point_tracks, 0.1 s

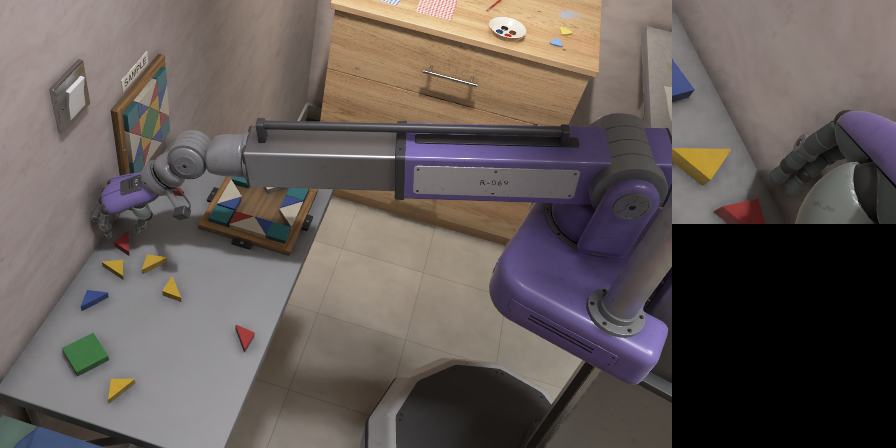R -400 10 1327, -24 58 78, -95 0 -30, 33, tips 15 23 122, 23 72 123, 6 71 123, -8 31 78, -18 32 71. Base. Camera 1071, 12 -67 -73
0: (121.5, 188.4, 1.234)
1: (135.6, 228.1, 1.335)
2: (105.9, 228.1, 1.319)
3: (0.015, 0.023, 0.122)
4: (0.023, 0.072, 0.123)
5: (0.006, 0.071, 0.123)
6: (-0.008, 0.031, 0.078)
7: (-0.018, 0.032, 0.071)
base: (0.000, 0.000, 0.000)

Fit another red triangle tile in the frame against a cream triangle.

0: (121.8, 191.6, 1.238)
1: (135.8, 231.0, 1.340)
2: (106.1, 231.0, 1.324)
3: (0.015, 0.023, 0.121)
5: (0.006, 0.071, 0.122)
7: (-0.018, 0.033, 0.071)
